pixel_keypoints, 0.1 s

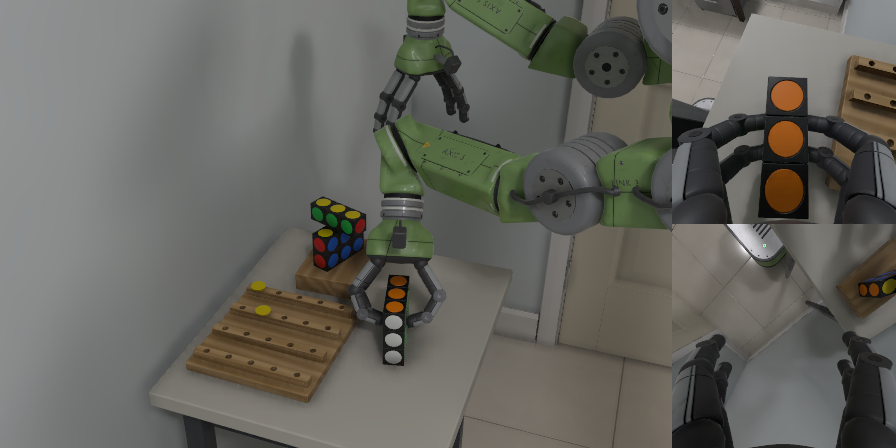R 144 -173 1345, 2 85 52, -87 27 -40, 126, tips 18 -74 147, 18 74 147, -18 74 147, -18 -74 147. L 84 143 1115, -5 100 -5, -99 -5 13, 30, tips 18 25 131, 18 -21 131, -18 -22 131, -18 22 131. Base. Camera 1518, -2 -85 -52

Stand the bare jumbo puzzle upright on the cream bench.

R587242500 L562518495548645496569648498t500492496i500513493m500512493r500487493 B500500500
